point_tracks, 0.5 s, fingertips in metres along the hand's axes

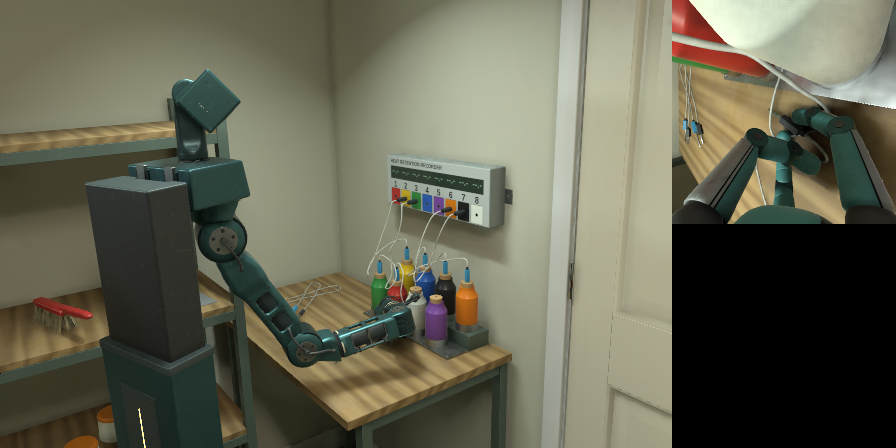R 150 317 1688, -4 54 84, 11 84 -54, 29, tips 0 29 107, 17 10 153, -17 10 152. Base. Camera 755, -5 -97 -25
0: (390.3, 313.0, 1.588)
1: (384.2, 321.9, 1.702)
2: (386.9, 337.3, 1.675)
3 thumb: (0.000, 0.029, 0.107)
4 index: (0.017, 0.010, 0.153)
5 middle: (-0.017, 0.010, 0.152)
base: (0.000, 0.000, 0.000)

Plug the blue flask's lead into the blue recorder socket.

0: (390.4, 313.2, 1.588)
1: (385.1, 326.2, 1.695)
2: (386.3, 333.5, 1.682)
4 index: (-0.001, 0.000, 0.146)
5 middle: (0.000, 0.000, 0.146)
